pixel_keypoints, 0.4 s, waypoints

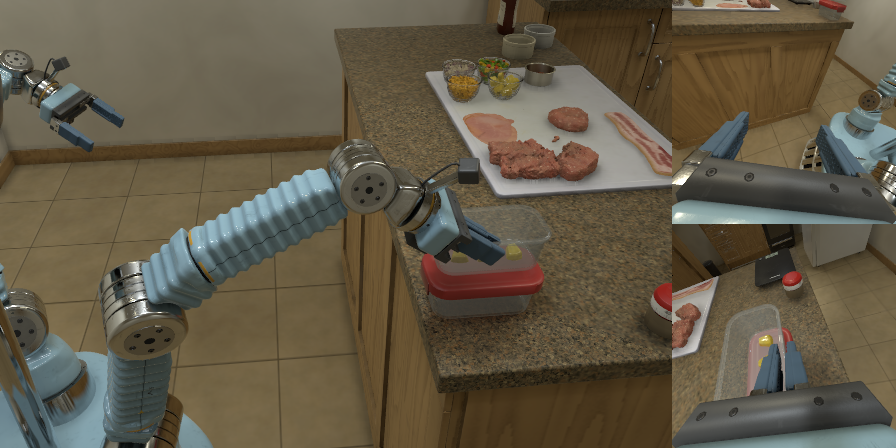R 207 34 850, 79 40 46, 9 67 -74, 11. L -499 -197 1352, 83 56 5, -37 60 -71, 94. Camera 1566, 0 -82 -58

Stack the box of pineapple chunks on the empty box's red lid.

R586485505648532500652548509 L221314500251382500284342500
